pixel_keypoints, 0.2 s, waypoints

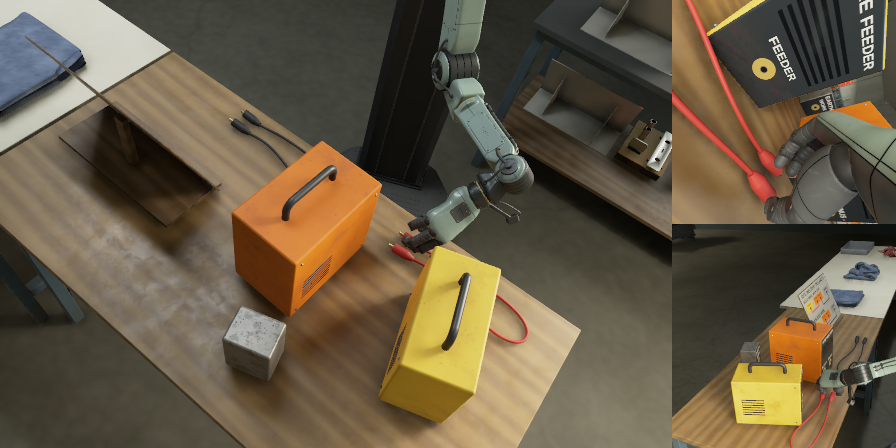R 195 26 1304, -56 21 80, -60 56 -57, 38, tips 20 28 149, 31 85 150, 8 85 149, -14 48 80. Base. Camera 1118, 12 -55 -83

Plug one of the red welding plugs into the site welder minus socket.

R614505515585509515571532513t500500500i500500500m501500500r500500500 B500500500
